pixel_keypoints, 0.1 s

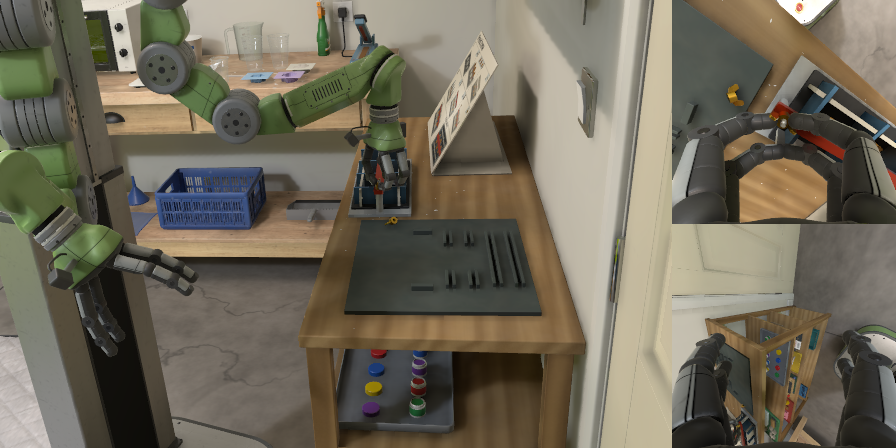R -260 121 992, 65 70 30, -76 59 27, 126, tips 18 -74 147, 18 74 147, -18 74 147, -18 -74 147. L 107 -79 1529, 5 90 42, -44 -36 83, 10, tips 19 11 130, 18 -15 130, -18 -5 129, -18 5 129. Base. Camera 640, -6 -90 -42

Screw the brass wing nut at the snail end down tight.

R249540500350584500278671500i500500500 L548364494550442492550448496t500490494i500512493m500514492r500486491 B500500500
